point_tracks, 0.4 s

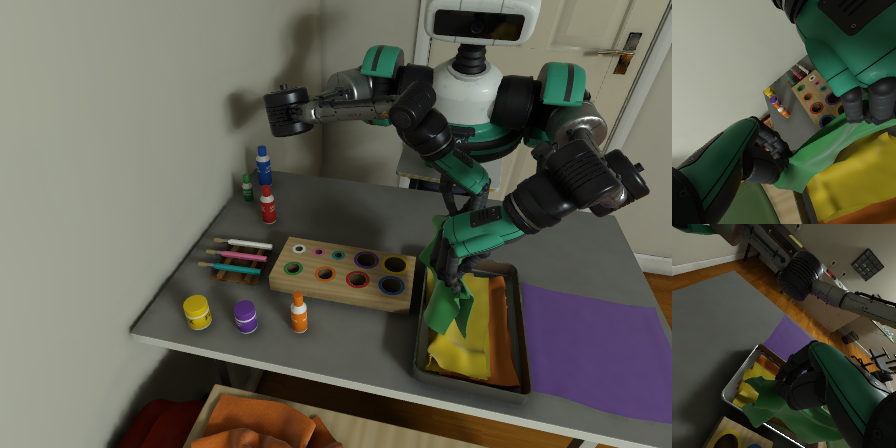R 219 -21 755, -2 79 62, 98 15 -15, 0, tips 16 43 122, 21 56 125, 4 52 124, -12 50 122, -28 52 109. L 185 73 631, 0 79 62, 98 13 -17, 0, tips 12 -48 121, 20 -55 126, 4 -57 126, -13 -49 121, -28 -51 110. Base. Camera 630, 1 -79 -61
0: (470.4, 152.4, 0.681)
1: (450.1, 210.6, 0.757)
2: (461.4, 212.2, 0.754)
3: (0.016, 0.043, 0.122)
4: (0.021, 0.056, 0.125)
5: (0.004, 0.052, 0.124)
6: (-0.012, 0.050, 0.122)
7: (-0.028, 0.052, 0.109)
10: (473.3, 207.0, 0.557)
11: (463.8, 272.2, 0.630)
12: (450.3, 270.2, 0.633)
13: (0.012, -0.048, 0.121)
14: (0.020, -0.055, 0.126)
15: (0.004, -0.057, 0.126)
16: (-0.013, -0.049, 0.121)
17: (-0.028, -0.051, 0.110)
base: (0.000, 0.000, 0.000)

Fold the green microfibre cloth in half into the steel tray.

0: (466.0, 159.9, 0.689)
1: (446.3, 216.8, 0.765)
2: (457.5, 218.4, 0.762)
3: (0.017, 0.057, 0.117)
4: (0.020, 0.046, 0.121)
5: (0.005, 0.049, 0.122)
7: (-0.028, 0.053, 0.109)
10: (467.2, 215.5, 0.565)
11: (458.5, 278.9, 0.638)
12: (445.1, 276.9, 0.641)
13: (0.020, -0.076, 0.105)
14: (0.020, -0.034, 0.116)
15: (0.005, -0.044, 0.120)
16: (-0.013, -0.050, 0.121)
